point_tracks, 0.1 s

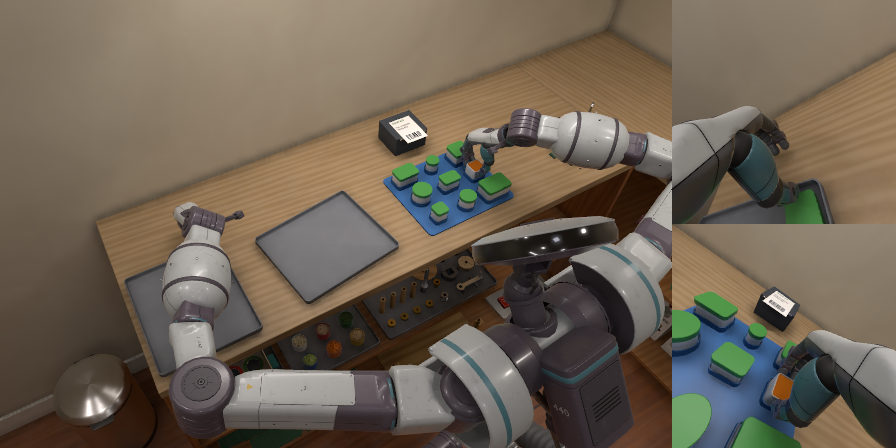R 432 -180 1720, 1 65 76, -49 -66 58, 39, tips 21 29 153, 33 88 154, 8 88 154. L -393 34 1564, -10 54 84, 62 69 -37, 58, tips 21 -19 153, 34 -98 155, 9 -97 154. Base. Camera 1248, -1 -65 -76
0: (482.2, 134.5, 1.629)
1: (481.0, 170.3, 1.703)
2: (469.0, 159.0, 1.736)
3: (0.021, 0.029, 0.153)
4: (0.033, 0.088, 0.154)
5: (0.008, 0.088, 0.154)
10: (190.0, 211.3, 1.464)
11: (202.3, 244.9, 1.550)
12: (187.7, 225.3, 1.578)
13: (0.021, -0.019, 0.153)
14: (0.034, -0.098, 0.155)
15: (0.009, -0.097, 0.154)
base: (0.000, 0.000, 0.000)

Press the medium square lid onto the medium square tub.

0: (482.2, 134.4, 1.629)
1: (479.4, 168.7, 1.707)
2: (470.5, 160.3, 1.732)
3: (0.024, 0.063, 0.142)
4: (0.032, 0.069, 0.149)
5: (0.008, 0.071, 0.149)
10: (190.6, 212.8, 1.465)
11: (202.9, 246.3, 1.551)
12: (188.2, 226.7, 1.580)
13: (0.021, -0.020, 0.153)
14: (0.033, -0.097, 0.154)
15: (0.009, -0.098, 0.155)
